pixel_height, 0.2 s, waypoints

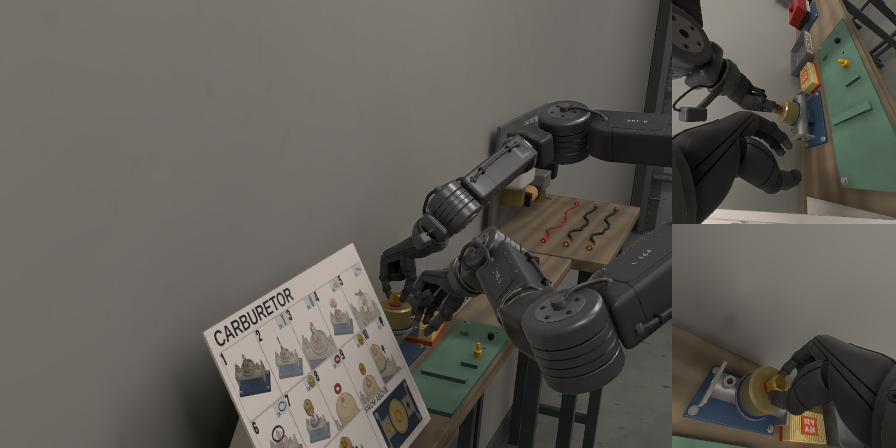R 136 546 1502, 0 100 -2, -76 1 65, 7, tips 13 25 104, 14 52 106, 6 37 55, -8 33 49, -18 33 44. L 173 533 1341, -45 89 7, 13 14 -98, 26, tips 12 -20 104, 20 -59 105, 5 -59 105, -8 -34 55, -18 -33 50. Base. Camera 661, 1 27 96, 100 -5 0

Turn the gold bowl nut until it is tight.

R396294116501542500493t501505498i500494499m500500500r500500500l500500499 L425322128500500500499t500500500i500500500m500500500r500500500l500500499 B500500500
